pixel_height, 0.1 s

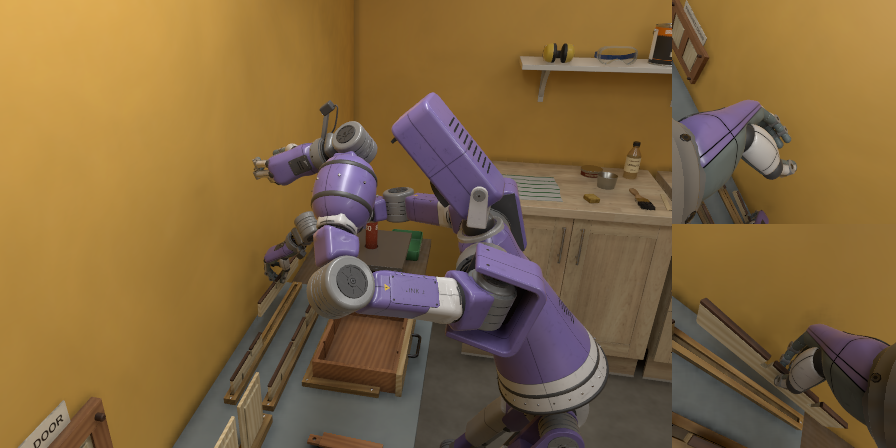R -183 871 1474, 4 98 17, -97 0 23, 3, tips 16 39 124, 22 58 123, 3 57 124, -10 40 66. L -149 382 1152, -48 21 85, 78 -35 53, 28, tips 15 -25 125, 24 -68 125, 7 -68 125, -10 -40 66. Base. Camera 1005, -1 42 91, 100 1 0

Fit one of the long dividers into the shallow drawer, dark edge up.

R279278135500496500497t500522490i499491497m501490495r500500499 L268158623t500500500i500500500m500500500r500500499
